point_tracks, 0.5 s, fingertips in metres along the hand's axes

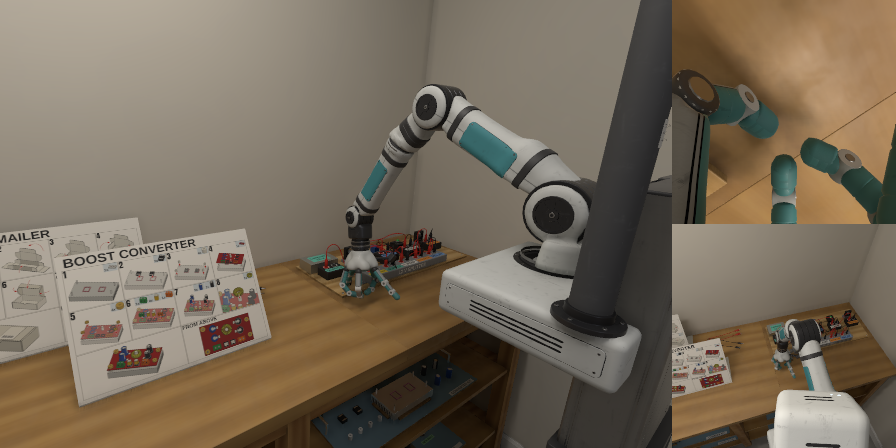R 82 228 1153, 4 100 9, -76 9 -64, 24, tips 0 -20 133, 111 -36 131, 11 16 133, -12 16 133, -112 -37 129. Base. Camera 570, 4 -96 -28
0: (359.9, 257.7, 1.142)
1: (366.1, 293.9, 1.167)
2: (356.1, 296.9, 1.139)
3 thumb: (0.000, -0.020, 0.133)
4 index: (0.111, -0.036, 0.131)
5 middle: (0.011, 0.016, 0.133)
6 ring: (-0.012, 0.016, 0.133)
7 little: (-0.112, -0.037, 0.129)
base: (0.000, 0.000, 0.000)

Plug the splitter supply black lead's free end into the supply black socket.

0: (359.5, 248.3, 1.131)
1: (365.8, 285.0, 1.156)
2: (355.7, 287.8, 1.128)
4 index: (0.113, -0.037, 0.129)
6 ring: (-0.012, 0.017, 0.132)
